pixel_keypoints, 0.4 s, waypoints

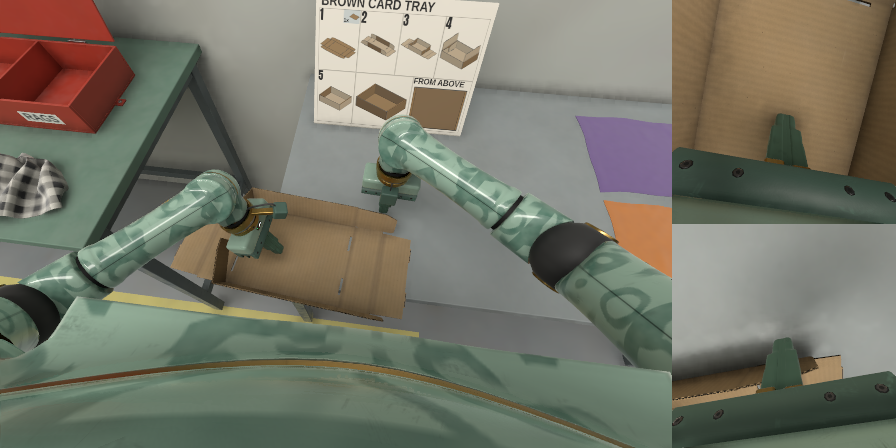R 111 -40 668, 0 47 88, 98 17 -9, 0. L -133 54 649, 34 48 81, -21 88 -43, 0. Base. Head 7 63. Camera 1400, 0 -45 -89

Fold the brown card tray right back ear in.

R555425501 L410499513439544509443528514 B500500500
